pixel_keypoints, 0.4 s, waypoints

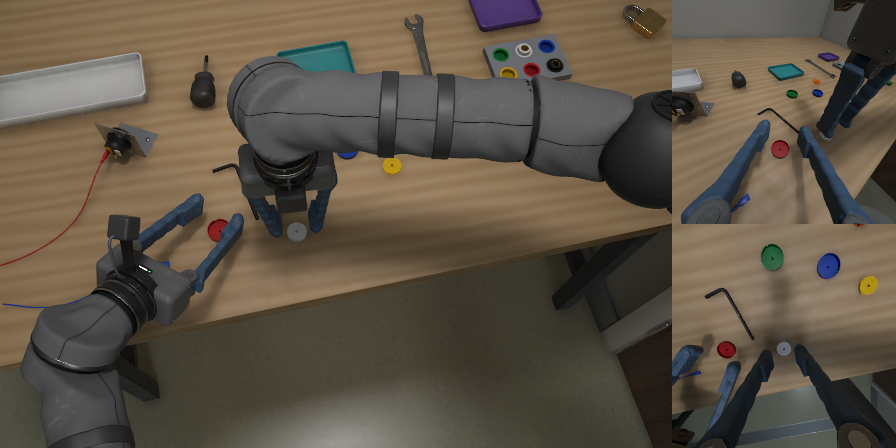R -52 -6 829, 0 40 91, 99 -12 5, 34. L -156 -7 825, 41 -53 74, 89 43 -19, 44. Camera 801, 0 -40 -92

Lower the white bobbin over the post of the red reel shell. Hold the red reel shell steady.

R453430509 L321576509399509508358478508
